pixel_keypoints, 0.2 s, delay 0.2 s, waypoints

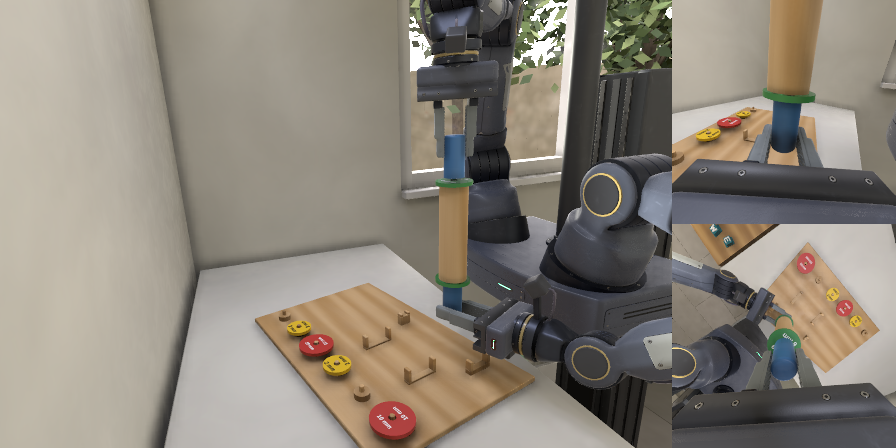R 183 -116 613, 7 96 27, -98 1 20, 31. L 198 146 691, -68 -15 72, 73 -23 64, 31. Base. Camera 438, -7 -96 -27

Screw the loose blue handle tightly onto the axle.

R618265501637386498598389504 L681658500615620485609626514 B500500500
